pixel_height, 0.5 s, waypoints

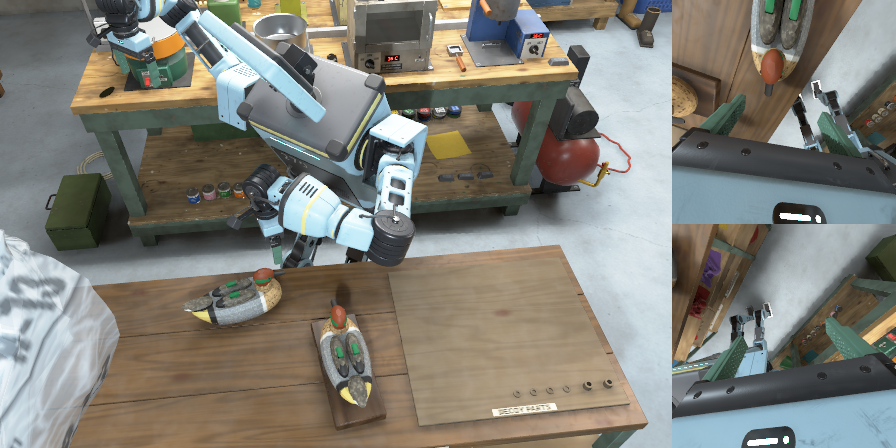R -531 777 1250, 0 100 0, -83 0 56, 110. L -180 1037 880, -1 100 0, -37 0 93, 101. Base. Camera 1221, -1 74 67, 100 1 0

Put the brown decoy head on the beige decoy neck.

R139074444 L288223189500500500506
